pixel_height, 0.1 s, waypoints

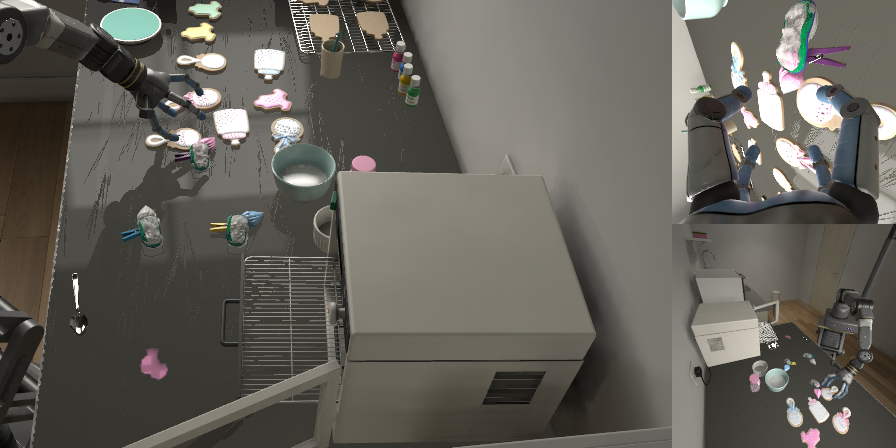R -218 1040 1240, 67 73 12, -63 48 61, 92, tips 0 -52 124, 52 0 123, 0 52 123, -52 0 123. Camera 1102, 6 73 68, 100 -8 0

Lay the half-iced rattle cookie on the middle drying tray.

R185115058500500501501t500500500i500500500m500500500r500500500
